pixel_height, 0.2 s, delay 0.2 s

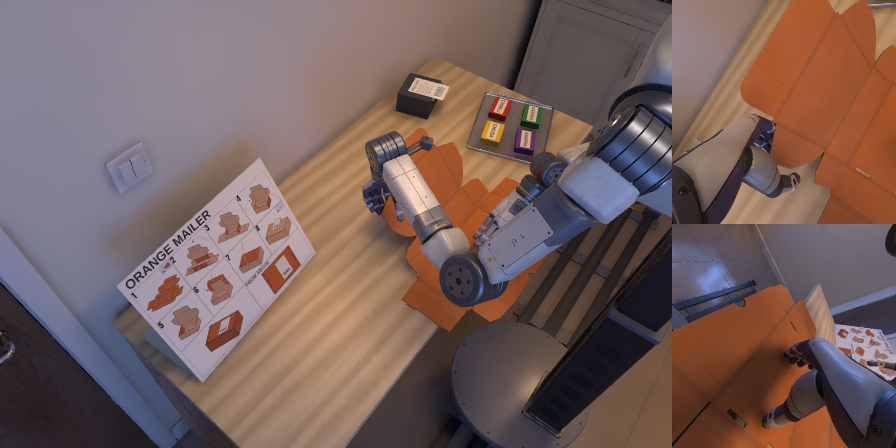R 411 1087 818, -32 93 17, -52 -2 -85, 89, tips 14 -6 125, 20 101 125, 4 97 125, -12 99 122, -27 98 106. L 141 974 809, 29 88 -38, 32 -47 -82, 48, tips 15 -16 124, 21 -79 126, 4 -78 125, -12 -78 122, -27 -80 109. Base. Camera 1103, 0 78 62, 100 0 0

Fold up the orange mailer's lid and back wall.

R490237002503501497484t502506501i501494501m500500501r500500500l500501499 L416214176525524490498t500500500i500503499r500500500 B500500500
